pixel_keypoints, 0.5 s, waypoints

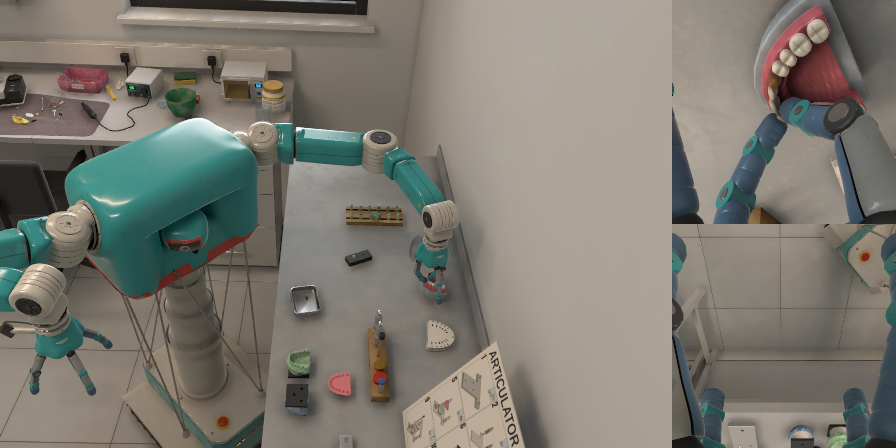R -504 271 1091, -4 75 66, 70 -45 55, 126, tips 0 -73 123, 72 0 123, 0 72 123, -72 0 123. L 240 142 1494, -4 75 66, 97 -13 20, 0, tips 0 6 122, 84 0 118, 0 -7 122, -81 0 120. Base. Camera 1142, 4 -75 -66

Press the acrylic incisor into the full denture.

R220651499r500500500 L598522491595571492587573492t500498499i499500500m500503499r496500497 B500500500
